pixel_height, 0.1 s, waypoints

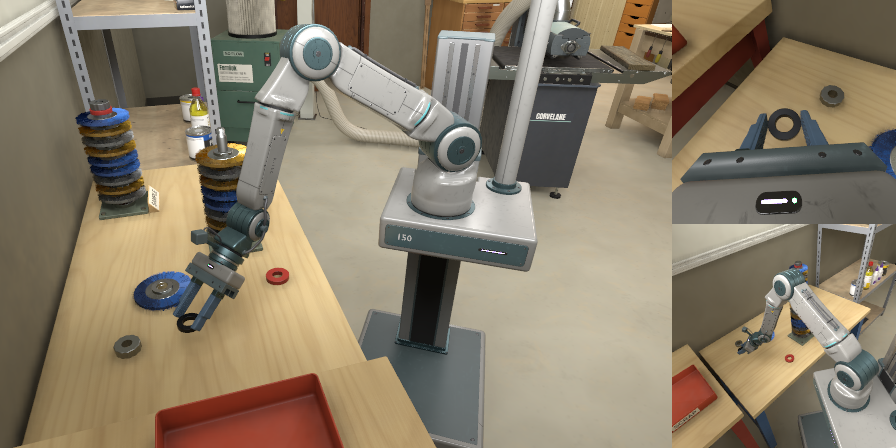R -282 639 690, -48 63 -61, -79 0 62, 47. Base. Camera 730, 1 52 85, 100 -1 0

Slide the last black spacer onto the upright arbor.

R190299111501500499490 B500500500
